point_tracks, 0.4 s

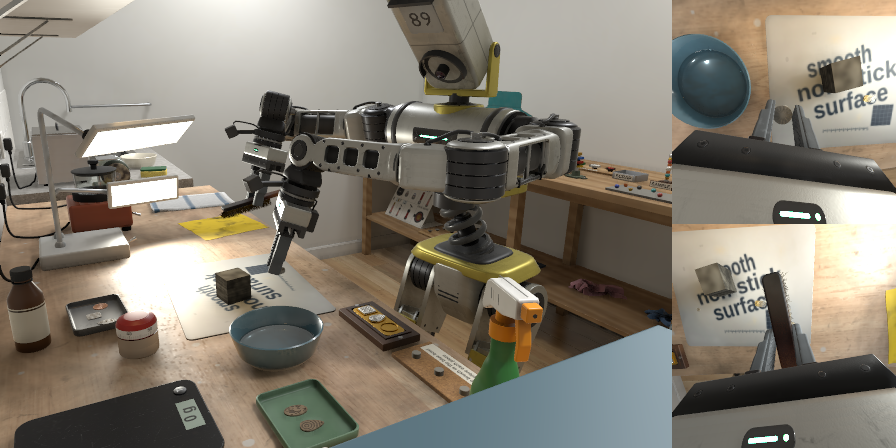R -181 -56 1185, -24 96 11, -59 -24 77, 24. L -109 71 946, -33 92 21, -18 -28 94, 25. Base. Camera 1324, 0 -96 -29
0: (265.9, 145.3, 1.171)
1: (258.5, 200.1, 1.168)
2: (249.1, 196.1, 1.201)
10: (294.6, 200.3, 0.921)
11: (272.7, 258.6, 0.967)
12: (274.6, 267.5, 0.924)
base: (0.000, 0.000, 0.000)

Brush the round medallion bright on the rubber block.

0: (265.8, 145.3, 1.171)
1: (255.9, 198.9, 1.177)
2: (251.6, 197.1, 1.192)
10: (257.1, 197.5, 0.978)
11: (238.5, 253.4, 1.019)
12: (236.9, 257.1, 1.000)
